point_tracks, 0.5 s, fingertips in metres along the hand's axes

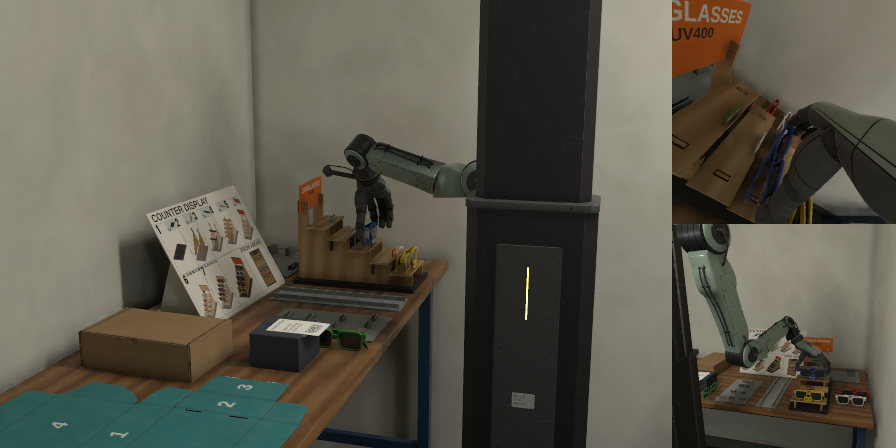R 91 13 2338, 1 98 22, 34 -21 92, 115, tips 20 -20 143, 28 135 144, 5 129 146, -16 127 145. Base. Camera 656, -1 -98 -21
0: (368.1, 184.4, 2.312)
1: (360.5, 233.3, 2.276)
2: (375.6, 222.6, 2.400)
3 thumb: (0.020, -0.020, 0.143)
4 index: (0.028, 0.135, 0.144)
5 middle: (0.005, 0.129, 0.146)
6 ring: (-0.016, 0.127, 0.145)
base: (0.000, 0.000, 0.000)

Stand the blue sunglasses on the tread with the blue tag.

0: (368.5, 187.1, 2.312)
1: (360.5, 236.0, 2.277)
2: (375.8, 225.1, 2.401)
3 thumb: (0.019, -0.016, 0.143)
4 index: (0.027, 0.123, 0.148)
5 middle: (0.005, 0.129, 0.147)
6 ring: (-0.016, 0.128, 0.144)
